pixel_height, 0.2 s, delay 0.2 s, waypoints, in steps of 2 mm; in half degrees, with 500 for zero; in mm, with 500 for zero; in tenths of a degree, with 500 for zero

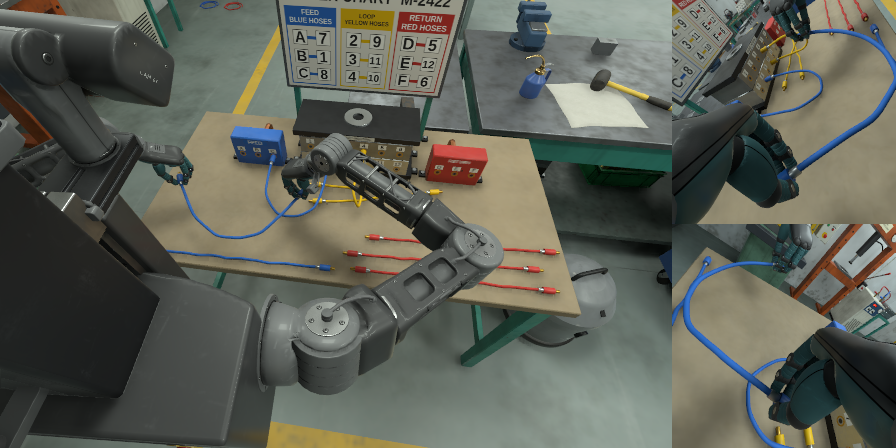R -106 691 596, 1 100 7, -86 -2 50, 11, tips 15 30 125, 24 55 125, 6 58 126, -10 43 56. L -451 690 647, 0 100 7, -94 2 -35, 11, tips 14 -30 125, 24 -55 125, 7 -57 126, -10 -43 56. Base. Camera 1652, 0 82 58, 100 0 0

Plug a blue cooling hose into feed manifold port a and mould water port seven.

R299191481500500500489t501518495i498494498m499491496r500499500 L181178481500500500489t500484495i498506498m499510495r500500500 B589492459
